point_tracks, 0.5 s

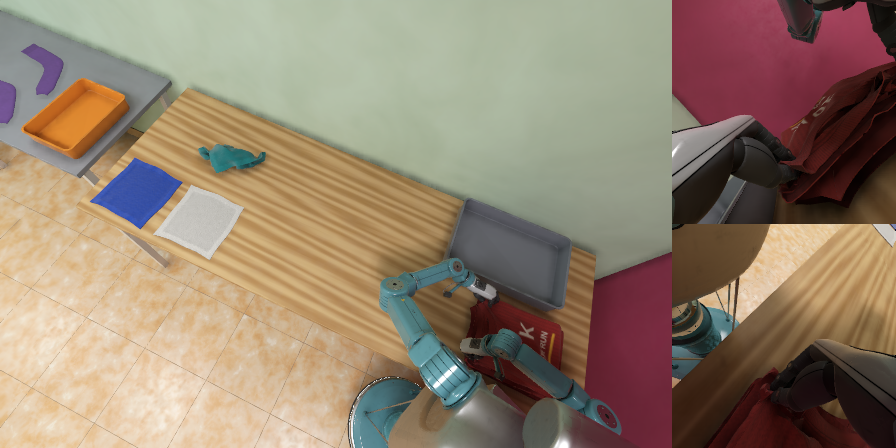R 488 469 1192, 37 61 71, -80 -18 57, 0, tips 14 40 125, 22 49 125, 5 50 125. L 581 300 1282, 44 60 66, -78 -10 62, 0, tips 17 -38 125, 23 -53 126, 7 -52 127. Base. Camera 1296, 8 -44 -90
0: (469.8, 343.4, 1.107)
1: (475.5, 356.5, 1.186)
2: (469.7, 354.2, 1.197)
3: (0.014, 0.040, 0.125)
4: (0.022, 0.049, 0.125)
5: (0.005, 0.050, 0.125)
10: (482.5, 286.7, 1.203)
11: (484.6, 301.1, 1.288)
12: (490.2, 302.4, 1.276)
13: (0.017, -0.038, 0.125)
14: (0.023, -0.053, 0.126)
15: (0.007, -0.052, 0.127)
base: (0.000, 0.000, 0.000)

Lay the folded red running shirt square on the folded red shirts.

0: (466.8, 342.5, 1.110)
1: (472.4, 355.6, 1.190)
2: (466.6, 353.3, 1.201)
3: (0.018, 0.071, 0.110)
4: (0.018, 0.030, 0.116)
5: (0.005, 0.042, 0.121)
10: (480.6, 286.3, 1.206)
11: (482.8, 300.7, 1.291)
12: (488.3, 302.0, 1.279)
13: (0.019, -0.070, 0.110)
14: (0.018, -0.029, 0.115)
15: (0.005, -0.039, 0.120)
